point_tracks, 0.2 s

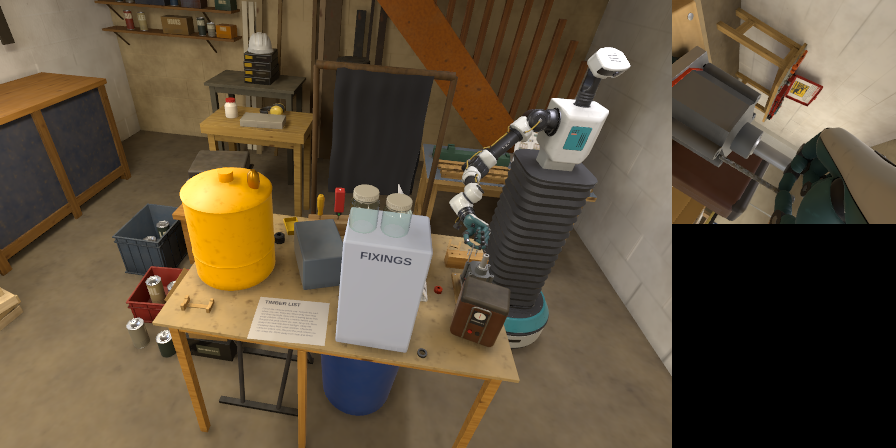R 511 88 1380, -47 64 -61, 88 35 -31, 0, tips 17 38 106, 19 51 108, 7 45 63, -10 43 56, -22 42 51. Base. Camera 1038, 5 -82 -57
0: (480.1, 226.0, 1.453)
1: (470.0, 245.8, 1.383)
2: (475.4, 247.8, 1.377)
3: (0.017, 0.038, 0.106)
4: (0.019, 0.051, 0.108)
5: (0.007, 0.045, 0.063)
6: (-0.010, 0.043, 0.056)
7: (-0.022, 0.042, 0.051)
base: (0.000, 0.000, 0.000)

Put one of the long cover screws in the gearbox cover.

0: (481.3, 226.9, 1.452)
1: (469.8, 246.3, 1.385)
2: (475.3, 248.4, 1.378)
3: (0.017, 0.043, 0.104)
4: (0.020, 0.044, 0.103)
6: (-0.010, 0.043, 0.055)
7: (-0.021, 0.042, 0.051)
